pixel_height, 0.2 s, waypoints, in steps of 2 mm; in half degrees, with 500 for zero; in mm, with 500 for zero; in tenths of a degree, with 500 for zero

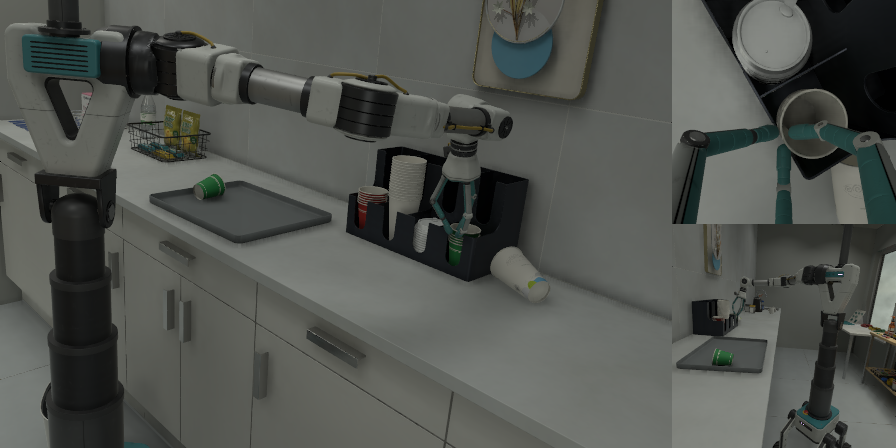R 322 473 1466, 9 97 21, 96 -3 -26, 13, tips 0 -13 199, 11 6 199, -11 6 199. Base. Camera 1486, 2 31 95, 100 -8 0

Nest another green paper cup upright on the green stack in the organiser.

R455230506500500500504t500499500i502501500m498501501 B500500500
